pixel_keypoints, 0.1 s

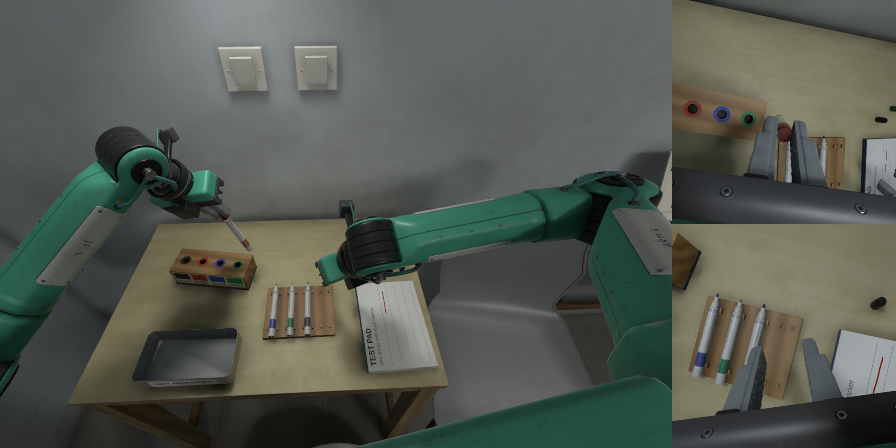R -1 102 628, -27 32 91, 89 -28 36, 33. L -240 -26 615, 24 32 92, 97 -12 -21, 13. Base. Head -11 46. Camera 1416, 0 -69 -72

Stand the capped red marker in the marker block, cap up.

R495567511475588517498579507 L322439508364479513355480505 B500500500
